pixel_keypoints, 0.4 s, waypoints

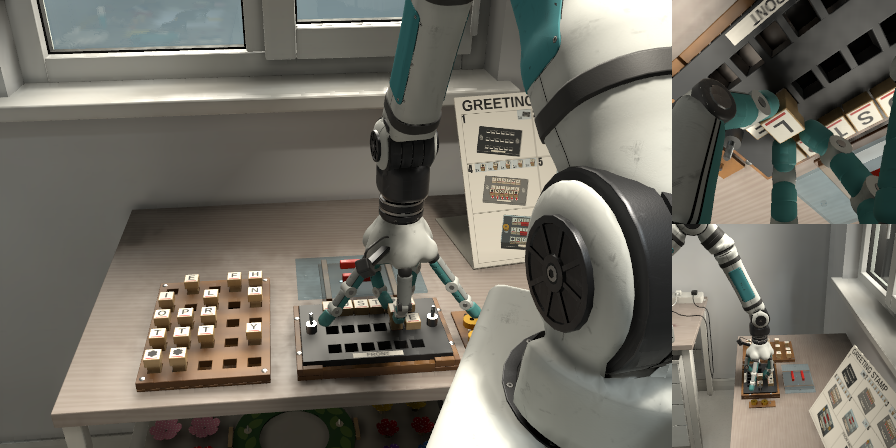R 88 119 935, 1 88 48, -8 -47 88, 23, tips 0 -20 146, 106 -34 135, 11 16 147, -11 16 147, -106 -33 136. Base. Camera 1350, -1 -88 -48

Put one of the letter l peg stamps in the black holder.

R563531511562647513557624508t500503499i503498497m499498499r500498499l497499497 B500500500
